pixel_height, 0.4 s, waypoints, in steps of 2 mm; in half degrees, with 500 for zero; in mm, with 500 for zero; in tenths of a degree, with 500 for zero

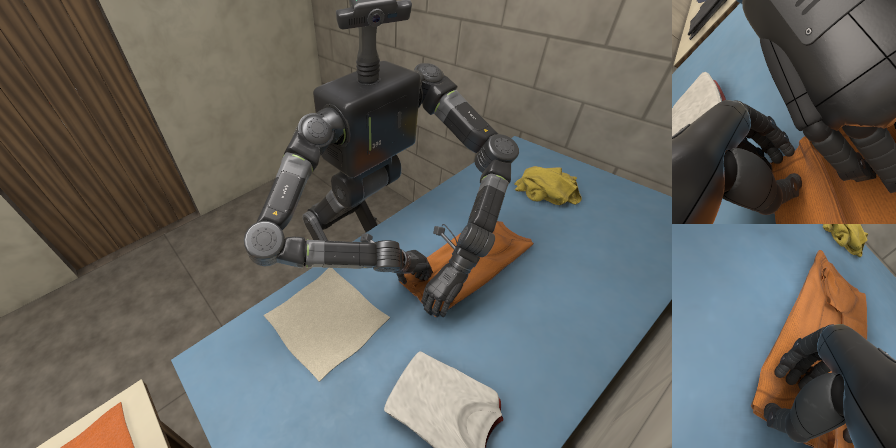R 141 894 687, 3 100 2, 79 -3 61, 29, tips 15 25 124, 21 69 125, 4 69 125, -13 69 121, -28 72 109. L 196 894 588, -3 100 -2, 79 4 61, 19, tips 15 -31 124, 21 -65 125, 4 -66 125, -12 -61 121, -27 -63 109. Base. Camera 1712, -6 69 72, 100 9 0

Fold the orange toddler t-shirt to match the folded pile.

R409276408500500500490t500507499i500496500m500499500r500495500l500494500 L434303407500500500502t500501500i500500499m500500500r500501500l500501500
